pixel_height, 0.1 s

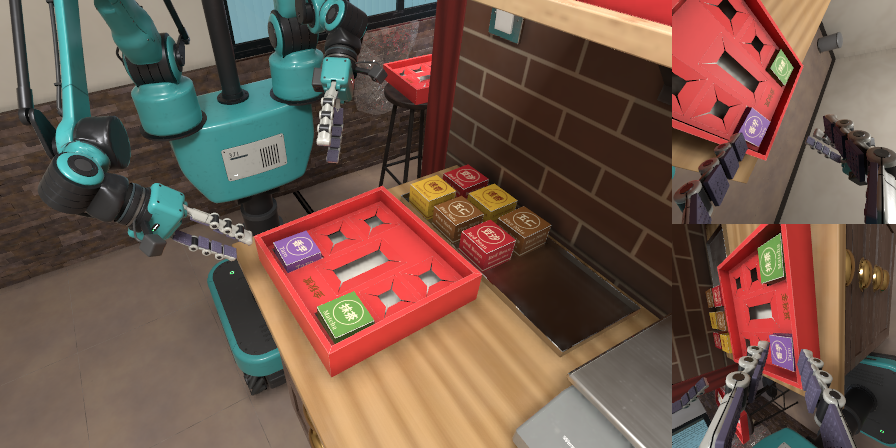R -202 513 546, 69 69 22, -70 71 -3, 37. L -35 435 711, -16 64 -75, -10 -77 -63, 91. Camera 673, -3 66 75, 100 5 0

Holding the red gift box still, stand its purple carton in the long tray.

R244250144481487507500 L318159221507512480497
